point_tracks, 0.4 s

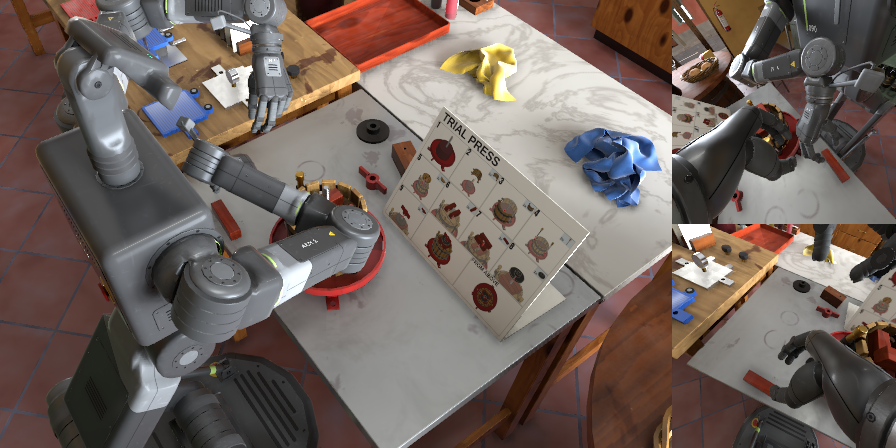R -238 -88 1408, -34 42 84, 77 -39 50, 42, tips 15 18 124, 24 75 125, 7 76 125, -10 40 66, -21 39 60. L -167 -216 1326, -29 70 65, -40 -71 58, 27, tips 15 -25 125, 24 -68 126, 6 -68 126, -10 -40 66, -22 -39 59. Base. Camera 1185, 0 -63 -78
0: (238.9, 155.6, 1.307)
1: (215.2, 188.2, 1.392)
2: (239.2, 178.0, 1.424)
3: (0.015, 0.018, 0.124)
4: (0.024, 0.075, 0.125)
5: (0.007, 0.076, 0.125)
6: (-0.010, 0.040, 0.066)
7: (-0.021, 0.039, 0.060)
10: (267.6, 69.5, 1.248)
11: (251.0, 112.0, 1.340)
12: (258.6, 126.0, 1.313)
13: (0.015, -0.025, 0.125)
14: (0.024, -0.068, 0.126)
15: (0.006, -0.068, 0.126)
16: (-0.010, -0.040, 0.066)
17: (-0.022, -0.039, 0.059)
base: (0.000, 0.000, 0.000)

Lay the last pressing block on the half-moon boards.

0: (228.9, 168.0, 1.377)
1: (207.7, 198.3, 1.463)
2: (231.6, 190.0, 1.493)
5: (0.006, 0.075, 0.125)
10: (266.4, 57.2, 1.281)
11: (240.3, 103.4, 1.350)
12: (252.7, 115.2, 1.326)
13: (0.014, -0.025, 0.125)
14: (0.024, -0.067, 0.126)
15: (0.006, -0.067, 0.126)
